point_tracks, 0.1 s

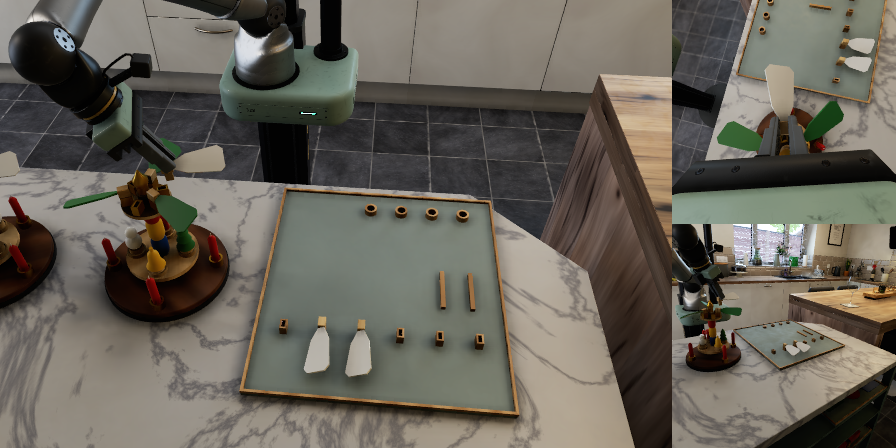R -259 -97 900, 48 52 70, 22 71 -67, 11. Base. Camera 1699, 0 -70 -72
0: (104.7, 107.0, 0.815)
1: (164.3, 152.7, 0.910)
2: (164.8, 165.5, 0.889)
base: (0.000, 0.000, 0.000)

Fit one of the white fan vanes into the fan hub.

0: (97.3, 111.2, 0.814)
1: (156.3, 156.3, 0.910)
2: (157.9, 164.5, 0.897)
